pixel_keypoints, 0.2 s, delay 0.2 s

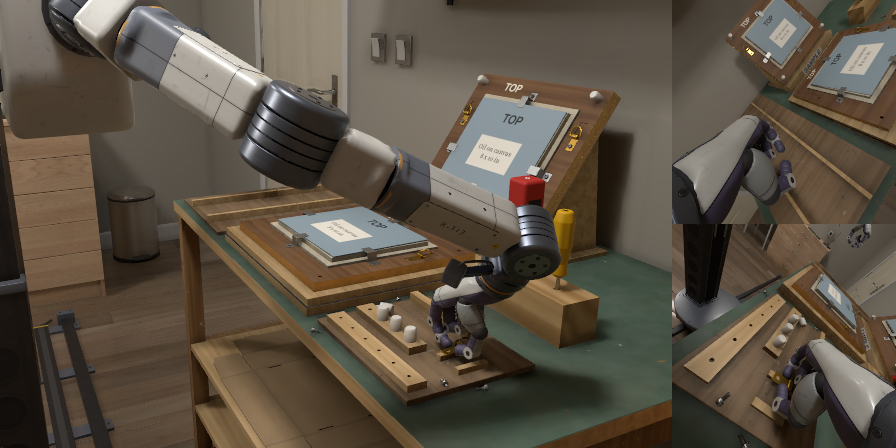R 168 183 1000, 0 95 31, -52 -26 81, 4, tips 18 33 106, 18 59 108, 7 44 65, -10 41 58, -21 41 53. L -215 -209 1617, 0 95 30, -100 1 -3, 5, tips 18 -33 106, 18 -61 108, 6 -43 74, -10 -40 66, -22 -39 60. Base. Camera 493, 0 -95 -30

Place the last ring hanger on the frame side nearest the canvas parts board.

R621531493621654495612647491t500502499i500496498m500501499r500502499l500501499 L404284500400363500414363500t500500500i500500500m500499500r500500500l500500500 B500500500
